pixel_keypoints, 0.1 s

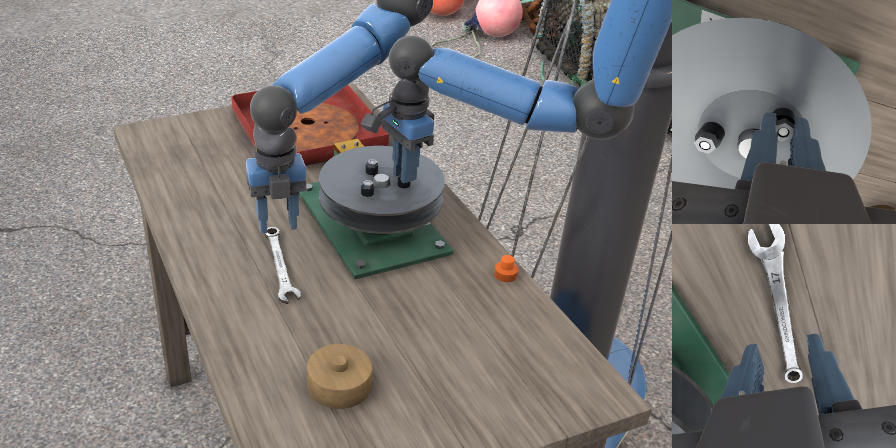R -102 -4 1536, -1 81 58, -97 13 -19, 42. L 125 -95 1589, 0 81 58, 49 51 -71, 16. Base. Camera 994, 1 -81 -58

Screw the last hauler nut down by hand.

R439408500 L571333499568424503567416497 B500500500
